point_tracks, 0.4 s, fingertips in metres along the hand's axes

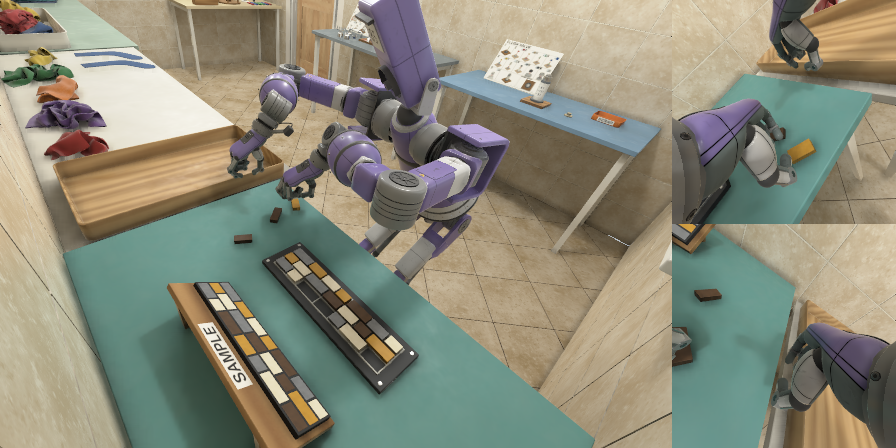R -266 -142 986, -10 76 64, -83 29 -48, 15, tips 17 26 106, 17 68 107, 7 44 74, -10 40 66. L -116 -71 953, -10 75 65, 96 -9 25, 15, tips 17 -26 106, 17 -68 108, 7 -43 74, -10 -41 66. Base. Camera 605, 10 -76 -64
0: (243.5, 139.1, 0.909)
1: (252.1, 174.6, 0.994)
2: (241.0, 177.2, 0.977)
3 thumb: (0.017, 0.026, 0.106)
4 index: (0.017, 0.068, 0.107)
5 middle: (0.007, 0.044, 0.074)
6 ring: (-0.010, 0.040, 0.066)
10: (296.2, 162.8, 0.875)
11: (301.2, 198.3, 0.957)
12: (289.3, 199.2, 0.949)
13 thumb: (0.017, -0.026, 0.106)
14 index: (0.017, -0.068, 0.108)
15 middle: (0.007, -0.043, 0.074)
16 ring: (-0.010, -0.041, 0.066)
base: (0.000, 0.000, 0.000)

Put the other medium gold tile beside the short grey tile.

0: (243.6, 139.1, 0.908)
1: (252.2, 174.6, 0.994)
2: (240.9, 177.3, 0.977)
6 ring: (-0.010, 0.040, 0.065)
10: (295.3, 161.8, 0.891)
11: (300.3, 197.2, 0.973)
12: (288.3, 197.8, 0.964)
15 middle: (0.007, -0.044, 0.073)
